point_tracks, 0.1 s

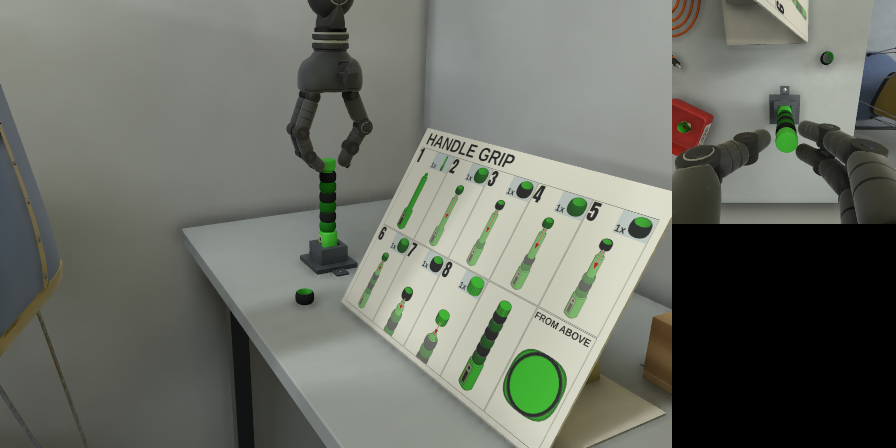R -10 -116 1071, -1 95 32, -92 11 -37, 30, tips 0 -27 176, 15 26 178, -15 26 178. Camera 431, 0 -95 -32
0: (329.2, 84.6, 1.033)
1: (342.4, 154.6, 1.080)
2: (315.2, 156.8, 1.061)
3: (0.000, -0.027, 0.176)
4: (0.015, 0.026, 0.178)
5: (-0.015, 0.026, 0.178)

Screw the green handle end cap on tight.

0: (328.8, 84.6, 1.032)
1: (338.7, 153.2, 1.089)
2: (319.0, 158.1, 1.053)
